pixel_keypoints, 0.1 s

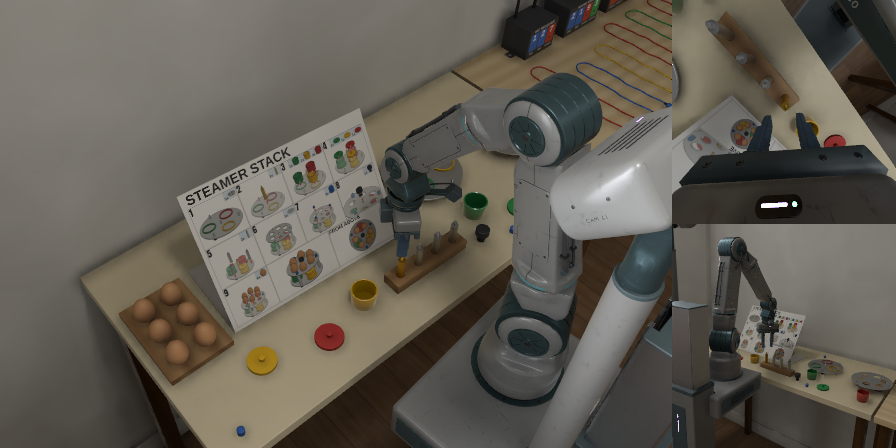R 127 36 1387, 0 66 75, 6 75 -66, 34. Base. Camera 1187, 0 -66 -75

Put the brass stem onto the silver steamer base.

R568471506561517505565548506 B500500500
